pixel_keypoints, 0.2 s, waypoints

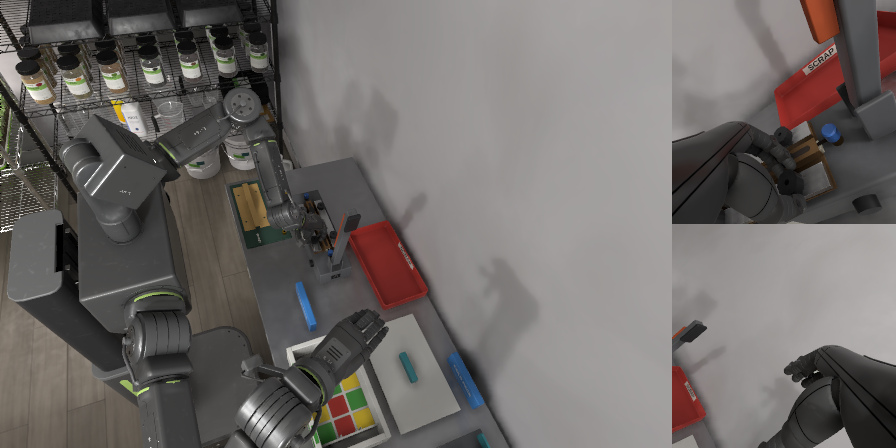R 23 185 658, 27 22 94, 60 -80 2, 81, tips 13 -10 103, 18 89 104, 3 90 105, -11 90 102, -24 88 86. L -65 47 1261, -7 59 80, -82 42 -39, 24, tips 13 -21 104, 21 -58 106, 6 -57 105, -9 -36 47, -18 -35 43. Base. Camera 1978, 7 -59 -80

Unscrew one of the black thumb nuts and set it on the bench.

R492674500495707500532632500 L478486500469520506486521494t501505500i500496500m500496500r500502505l500501503 B500500500
